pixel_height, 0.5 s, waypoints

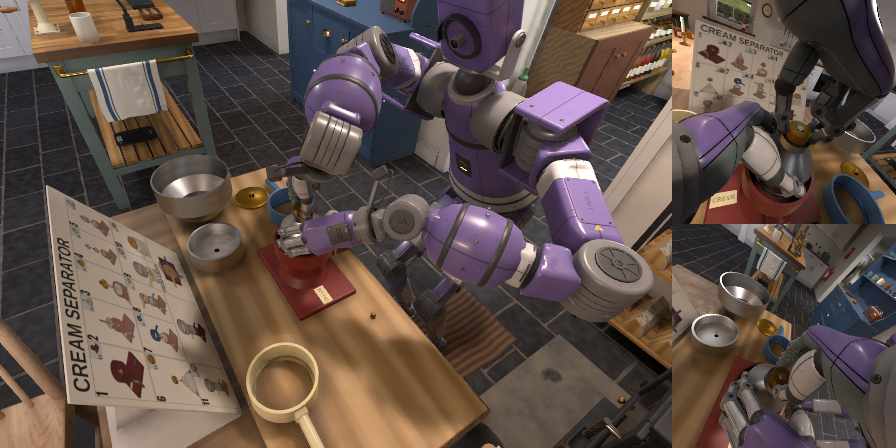R -46 454 527, 0 100 0, -33 -1 94, 25, tips 14 26 124, 24 66 126, 6 66 125, -10 43 56. L -43 506 524, -43 62 66, 84 1 54, 83, tips 15 3 125, 22 -94 126, 4 -96 126, -12 -92 121. Base. Camera 667, 3 69 73, 100 -4 0

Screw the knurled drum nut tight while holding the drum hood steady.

R301205212500387499507t500497500i500504500m500505500r500500500 L303226160500500499485t499482502i498508500m500506500r501505500 B500500500
